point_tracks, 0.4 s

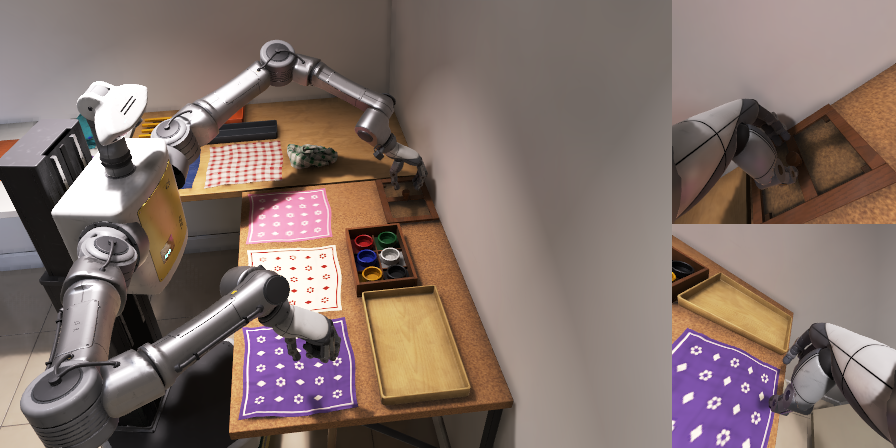R -43 264 1106, 4 78 63, 100 2 -8, 36, tips 13 15 134, 16 87 135, 7 47 80, -11 43 71. L 217 -118 1665, 4 78 62, -99 11 -8, 43, tips 14 -21 134, 25 -80 135, 6 -80 135, -11 -81 131. Base. Camera 1805, -4 -78 -63
0: (309.6, 313.5, 1.031)
1: (299.9, 352.7, 1.109)
2: (327.4, 353.7, 1.104)
3: (0.013, 0.015, 0.134)
4: (0.016, 0.087, 0.135)
5: (0.007, 0.047, 0.080)
6: (-0.011, 0.043, 0.071)
10: (407.7, 150.4, 1.590)
11: (395.8, 185.4, 1.662)
12: (416.1, 183.2, 1.667)
13: (0.014, -0.021, 0.134)
14: (0.025, -0.080, 0.135)
15: (0.006, -0.080, 0.135)
16: (-0.011, -0.081, 0.131)
base: (0.000, 0.000, 0.000)

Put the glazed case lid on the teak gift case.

0: (310.1, 313.4, 1.032)
1: (300.4, 352.6, 1.110)
2: (327.7, 353.6, 1.105)
3: (0.012, 0.014, 0.134)
6: (-0.011, 0.044, 0.071)
10: (407.6, 150.5, 1.592)
11: (396.7, 185.4, 1.665)
12: (415.0, 183.4, 1.669)
13: (0.014, -0.027, 0.134)
14: (0.025, -0.077, 0.135)
15: (0.006, -0.078, 0.135)
16: (-0.011, -0.079, 0.131)
